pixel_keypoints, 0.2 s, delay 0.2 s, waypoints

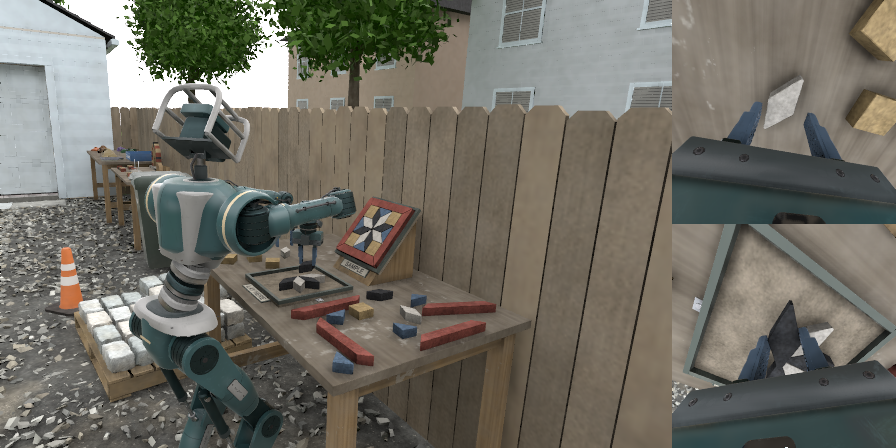R -110 144 1737, -3 97 24, 97 8 -21, 40. L -235 89 2053, -3 97 23, -90 7 -42, 58. Base. Camera 623, 3 -97 -23

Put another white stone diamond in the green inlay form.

R471515501464559501476560502 L449496504441535504457532504 B500500499
